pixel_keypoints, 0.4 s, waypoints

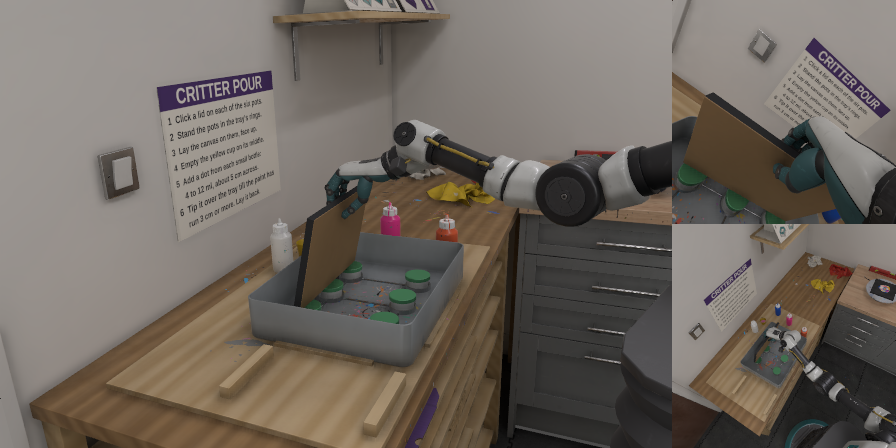R 9 -29 1183, -36 83 43, -86 -48 20, 11, tips 15 35 123, 22 61 125, 4 61 124, -12 61 122, -27 62 109. Base. Camera 568, -4 -95 -32

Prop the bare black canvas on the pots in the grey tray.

R554422484528495490520487487t500524490i499484493m500495498r500497499l500498500 B500500500
